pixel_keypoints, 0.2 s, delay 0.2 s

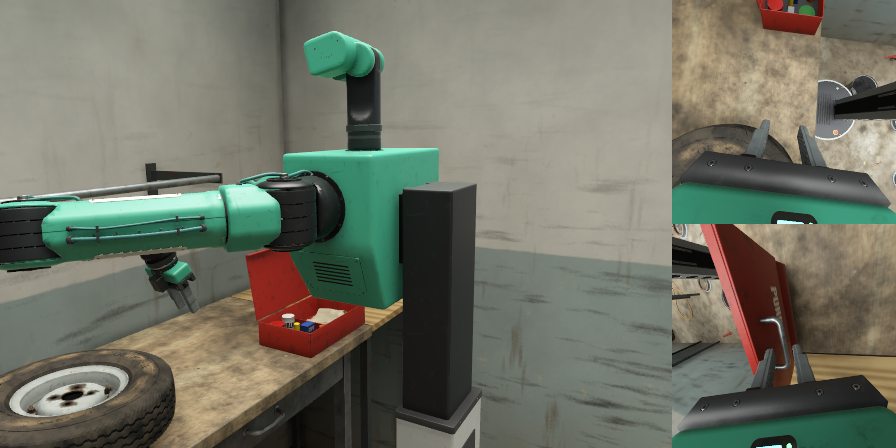R -221 77 1763, 34 94 -3, -77 30 56, 26. L -357 194 1256, 27 83 49, 80 10 -60, 41. Base. Camera 656, -2 -98 -17

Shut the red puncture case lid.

R424494500 L330560500 B500500500
